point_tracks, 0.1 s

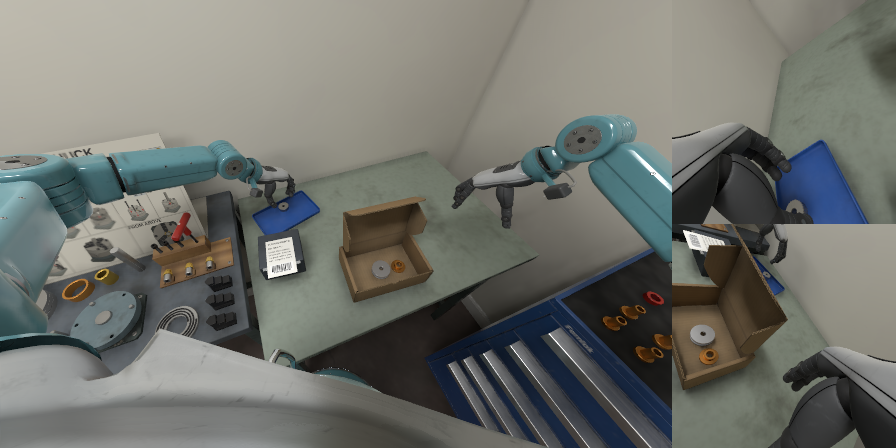R 342 -27 531, 14 73 67, -64 -45 62, 96, tips 15 -10 124, 21 104 125, 4 103 125. L -169 -80 703, 0 62 79, -63 61 -48, 50, tips 15 -15 124, 21 -79 126, 4 -80 125. Base. Head 14 52. Camera 616, 0 -62 -79
0: (496.6, 166.0, 0.450)
1: (506.7, 222.5, 0.495)
2: (455.4, 202.0, 0.567)
3: (0.015, -0.010, 0.124)
4: (0.021, 0.104, 0.125)
5: (0.004, 0.103, 0.125)
10: (272.7, 166.2, 0.609)
11: (272.6, 203.7, 0.687)
12: (289.1, 191.4, 0.720)
13: (0.015, -0.015, 0.124)
14: (0.021, -0.079, 0.126)
15: (0.004, -0.080, 0.125)
base: (0.000, 0.000, 0.000)
head: (0.245, 0.908)

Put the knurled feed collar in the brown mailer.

0: (496.8, 165.9, 0.450)
1: (506.8, 222.4, 0.495)
2: (455.5, 201.9, 0.567)
3: (0.016, -0.010, 0.124)
5: (0.004, 0.104, 0.125)
10: (270.0, 160.3, 0.648)
11: (269.7, 196.6, 0.726)
12: (286.5, 184.5, 0.761)
13: (0.015, -0.012, 0.124)
14: (0.021, -0.081, 0.126)
15: (0.004, -0.081, 0.125)
head: (0.243, 0.908)
